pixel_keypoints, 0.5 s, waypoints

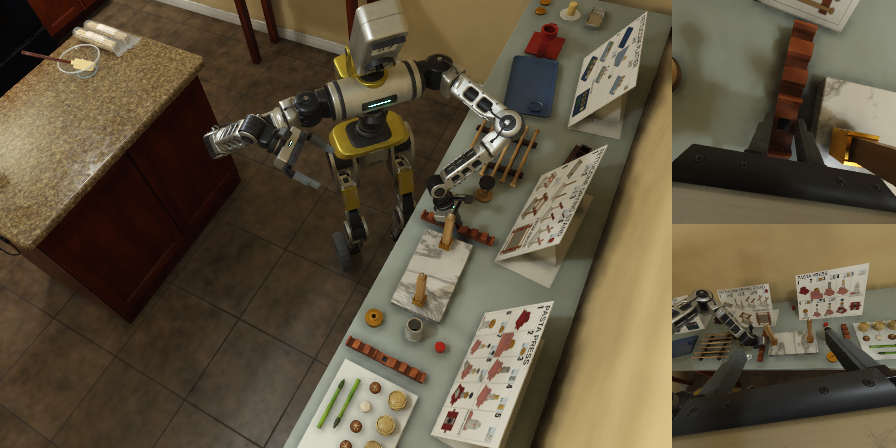R -35 -154 1354, 87 45 21, -32 83 -46, 110. L 425 9 1772, 46 63 62, -48 77 -42, 30. Base. Camera 1572, -10 -53 -84

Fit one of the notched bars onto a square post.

R446382500 L612422401622465409624458402 B500500500
